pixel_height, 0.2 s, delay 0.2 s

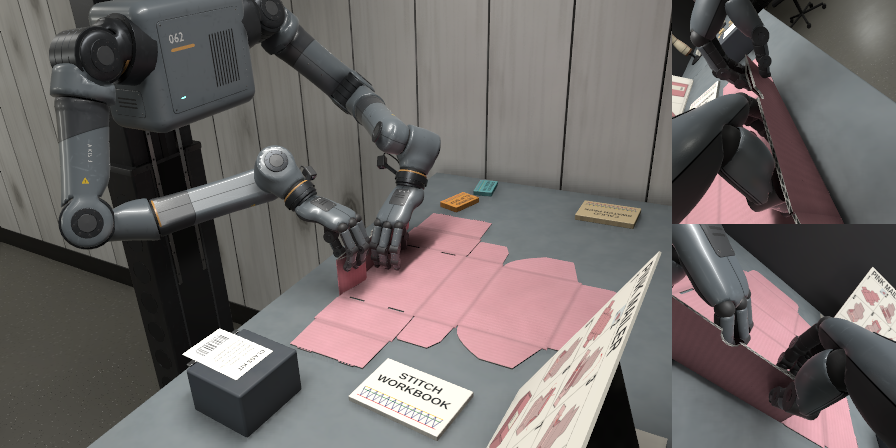R -18 564 1036, 19 98 -11, 81 -22 -54, 13, tips 16 33 124, 25 62 124, 6 62 125, -13 57 121. L 66 608 1131, 0 100 -1, 54 1 84, 71, tips 17 -3 124, 28 -90 124, 6 -90 125, -16 -91 121. Base. Camera 627, -4 43 90, 100 8 0

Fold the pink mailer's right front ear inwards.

R352259062499500499503t500498499i500502500m500501500r500501500 L392258002504501500510t498502500i500501501m500485501r499499500 B500500500
